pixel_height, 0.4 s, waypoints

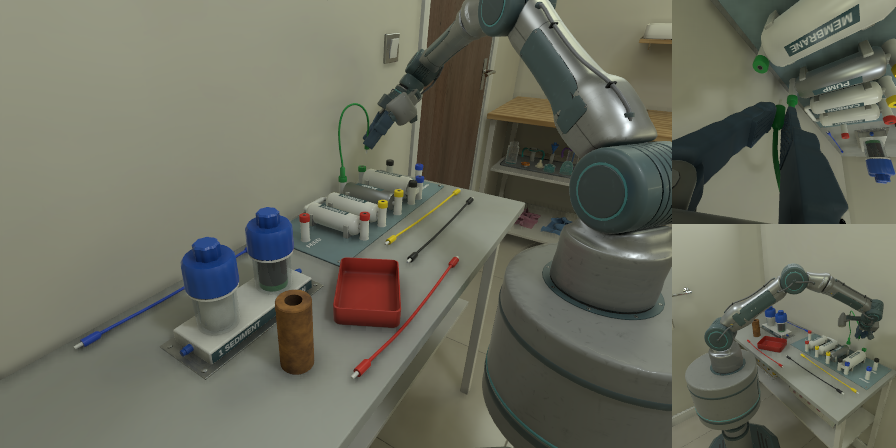R 95 347 1177, -58 80 -14, 14 -6 -99, 12. Base. Camera 508, 0 46 89, 100 0 0

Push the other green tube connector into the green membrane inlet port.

R367145148499501500489 B500500500
